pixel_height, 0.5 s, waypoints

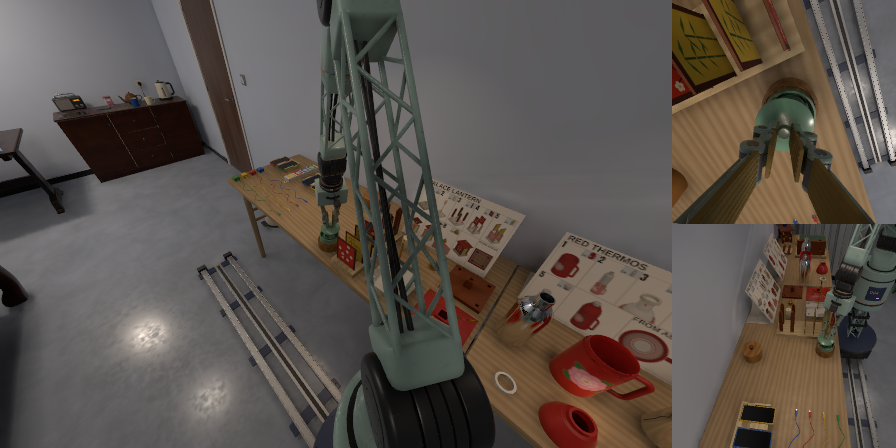R -26 683 824, -3 98 22, -98 1 -19, 18. Camera 825, 0 64 77, 100 0 0

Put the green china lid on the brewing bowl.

R328223136498499501496
